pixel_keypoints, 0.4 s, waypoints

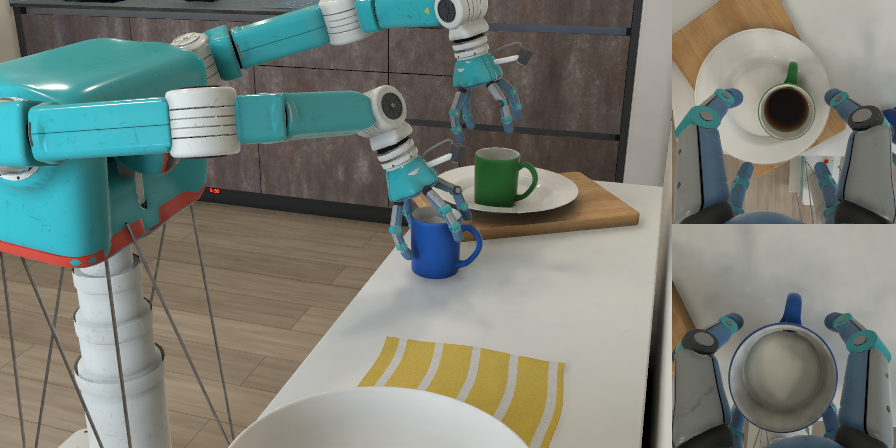R 159 15 1313, 46 87 20, -80 50 -33, 105, tips 0 -59 123, 60 0 123, 0 59 123, -60 0 123. L 271 -176 1485, 27 92 27, 39 16 -91, 106, tips 0 60 124, 60 0 123, 0 -60 123, -60 0 123. Camera 572, -2 -93 -37

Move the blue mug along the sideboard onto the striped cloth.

R566412499626486498572540501t500509500i492500500m500491500r508500500 L635253500670354502633349498t500500500i500500500m500500500r500500500
